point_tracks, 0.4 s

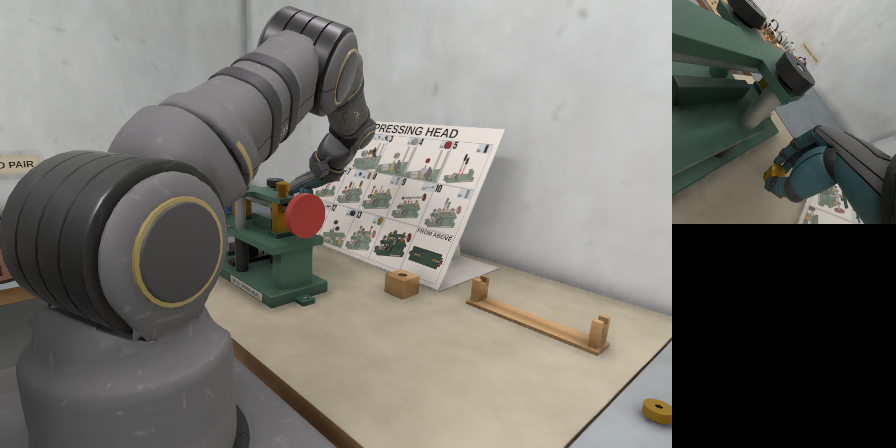R -71 4 858, -2 97 26, -82 -17 54, 15, tips 14 26 105, 18 54 106, 4 53 106. Base. Camera 1117, 3 -97 -25
0: (297.9, 161.7, 0.828)
1: (305.0, 226.5, 0.849)
2: (290.6, 223.4, 0.868)
3: (0.014, 0.026, 0.105)
4: (0.018, 0.054, 0.106)
5: (0.004, 0.053, 0.106)
base: (0.000, 0.000, 0.000)

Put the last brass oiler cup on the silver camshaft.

0: (284.8, 98.2, 0.790)
1: (289.4, 167.2, 0.816)
2: (280.8, 166.1, 0.827)
3: (0.014, 0.036, 0.102)
4: (0.018, 0.048, 0.104)
5: (0.004, 0.049, 0.105)
